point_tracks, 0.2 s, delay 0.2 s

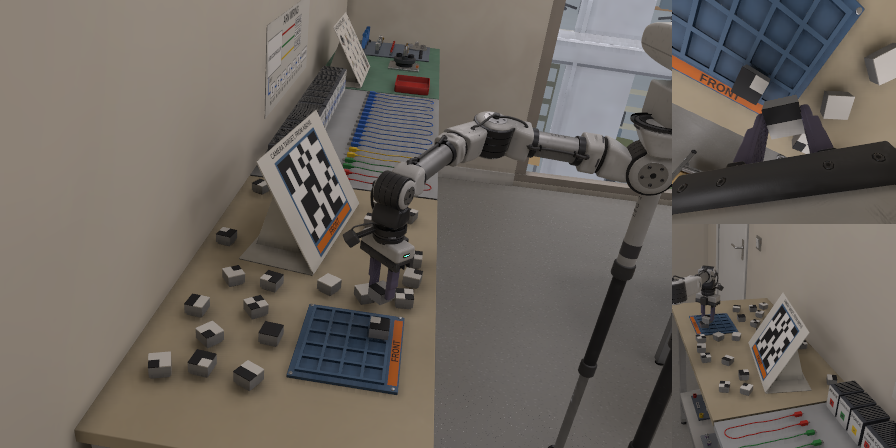R 96 133 1321, -7 88 47, -60 -41 68, 40. Base. Camera 818, 7 -88 -47
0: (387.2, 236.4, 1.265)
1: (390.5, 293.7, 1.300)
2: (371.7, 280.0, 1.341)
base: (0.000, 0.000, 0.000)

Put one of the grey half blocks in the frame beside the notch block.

0: (386.9, 260.0, 1.195)
1: (392.5, 314.7, 1.246)
2: (367.7, 309.7, 1.255)
